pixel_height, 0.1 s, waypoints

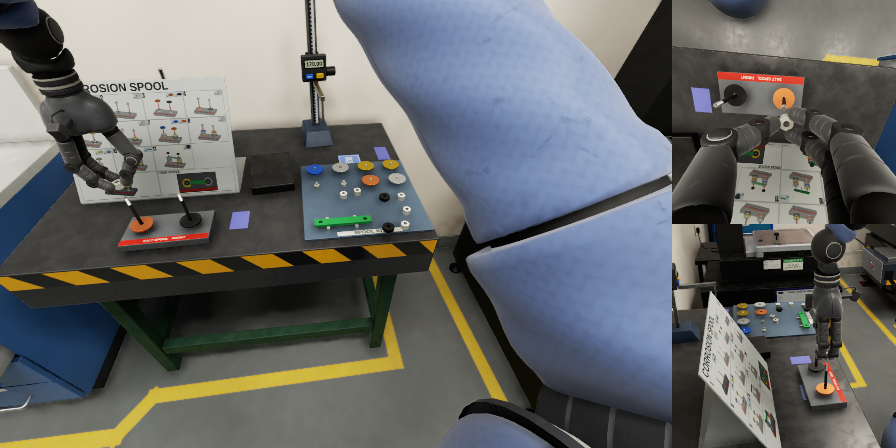R -457 367 522, 0 100 0, -99 0 -14, 6, tips 0 -16 176, 15 14 178, -15 12 178. Base. Camera 531, 0 69 72, 100 0 0

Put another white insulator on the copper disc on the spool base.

R118183154500500500494t500508497i500491496m500494498 B500500500
